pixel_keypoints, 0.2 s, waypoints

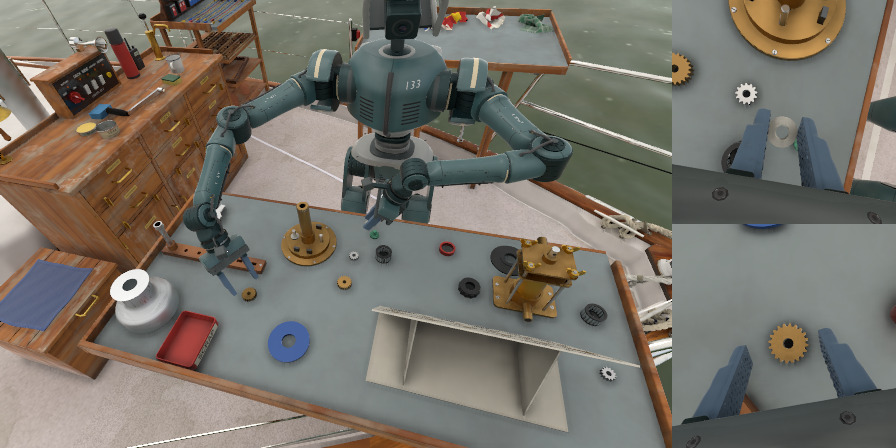R -248 156 922, 39 83 40, -70 55 -45, 59. L 92 -8 964, -44 52 73, 19 -74 64, 25. Base. Camera 1724, -5 -66 -75

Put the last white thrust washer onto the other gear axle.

R384532500419572500395600500 L535460504514489502512503508 B500500500
